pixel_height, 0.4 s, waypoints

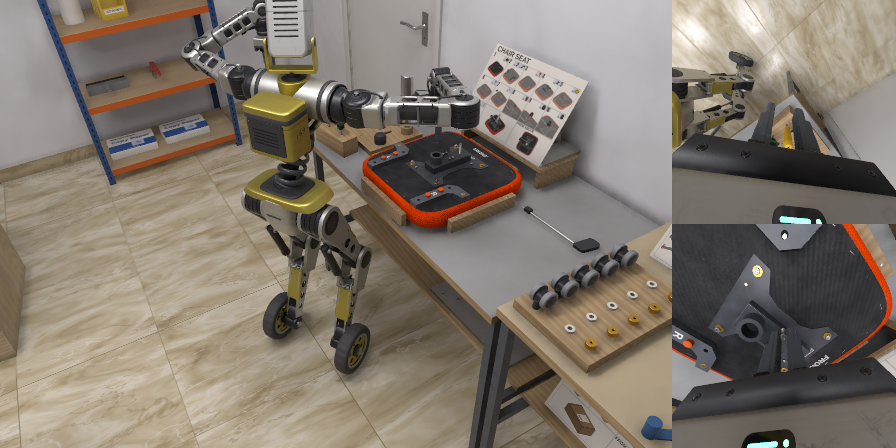R 283 952 1659, 0 100 0, 13 0 99, 10. L -304 795 1983, 0 100 0, 39 0 92, 26. Base. Camera 1127, -4 62 78, 100 7 0

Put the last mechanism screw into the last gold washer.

R474146148500500500490 L269064332 B500500500
